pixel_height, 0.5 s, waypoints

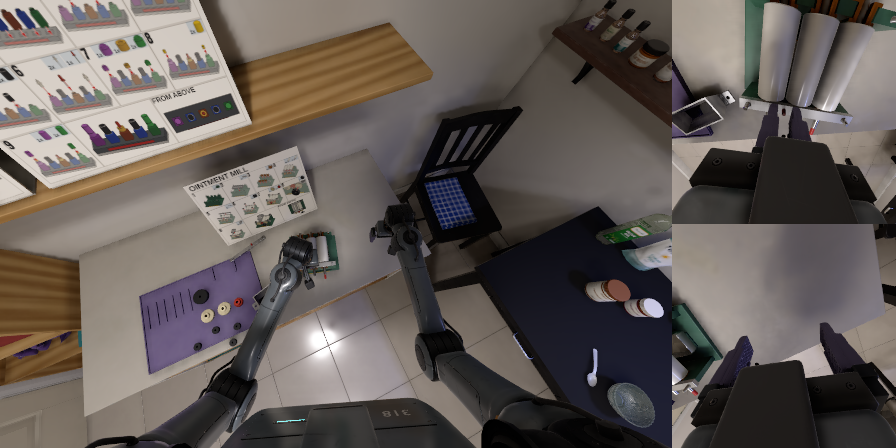R 189 822 265, 0 100 0, 100 0 6, 94. L -106 822 158, 0 100 0, 99 0 13, 18. Base. Camera 939, 0 93 36, 100 0 0

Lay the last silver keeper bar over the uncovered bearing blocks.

R384236117 L287254137492481501503 B500500500
